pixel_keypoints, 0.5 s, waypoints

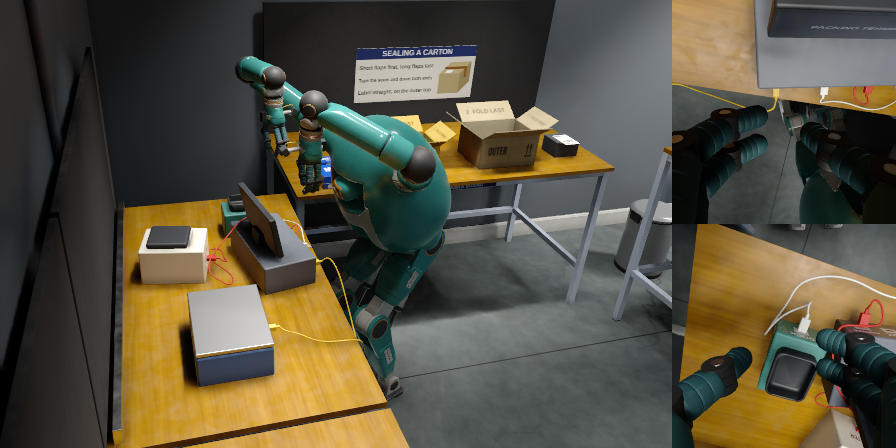R -203 -246 2054, -5 86 50, 60 42 -68, 45, tips 0 -31 145, 12 30 146, -12 31 146. L -80 -106 1698, -10 80 59, -41 -58 71, 23, tips 0 20 146, 12 -19 146, -12 -19 147. Base. Camera 1050, 4 -87 -48

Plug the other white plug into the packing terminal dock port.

R437334500431380501444392498t500500500i500501500m500500500 L519402494512459486520467490t500500500i500500500m500500500 B500500500
